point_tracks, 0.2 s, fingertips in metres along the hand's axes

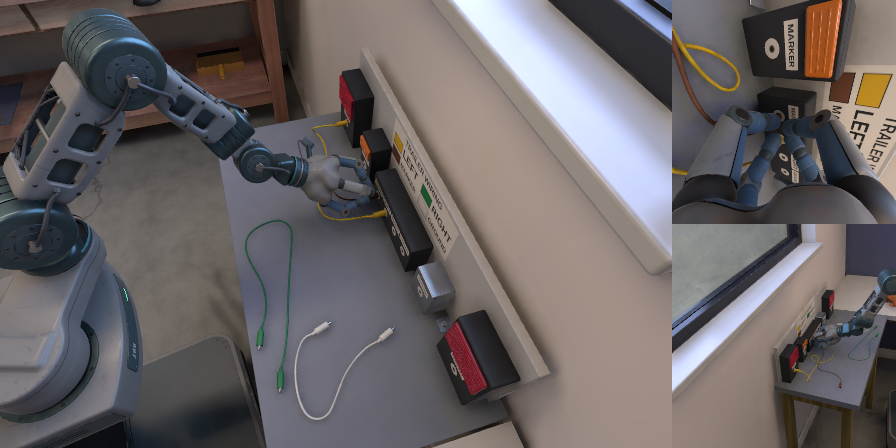R 66 -74 861, 84 17 51, 47 21 -85, 14, tips 0 -20 156, 10 0 153, 0 13 154, -18 0 156. Base. Camera 1556, 0 -54 -84
0: (317.9, 177.1, 0.799)
1: (360.5, 188.5, 0.875)
2: (368.7, 190.7, 0.846)
3 thumb: (0.000, -0.020, 0.156)
4 index: (0.010, 0.000, 0.153)
5 middle: (0.000, 0.013, 0.154)
6 ring: (-0.018, 0.000, 0.156)
base: (0.000, 0.000, 0.000)

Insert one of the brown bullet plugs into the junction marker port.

0: (306.3, 164.0, 0.786)
1: (349.2, 180.4, 0.863)
2: (357.6, 182.9, 0.833)
3 thumb: (0.000, -0.020, 0.157)
4 index: (0.017, 0.000, 0.155)
5 middle: (0.000, 0.018, 0.156)
6 ring: (-0.020, 0.000, 0.157)
